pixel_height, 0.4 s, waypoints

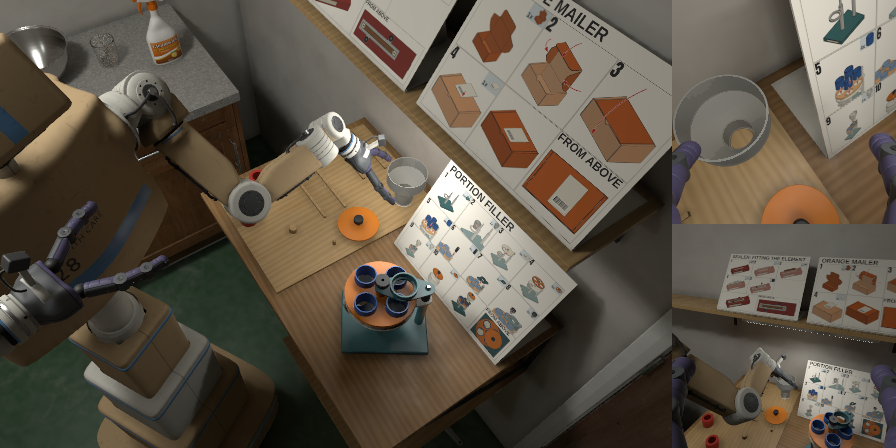R -292 620 411, 61 7 79, 79 -1 -61, 126, tips 0 -74 146, 0 74 147. L 137 1091 906, 67 74 -1, 0 -1 -100, 126, tips 0 72 147, 0 -71 147. Base. Camera 1289, 0 82 57, 100 0 0

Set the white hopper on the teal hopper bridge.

R122234669500500500500 L406163166503466489499i500500499 B500500500
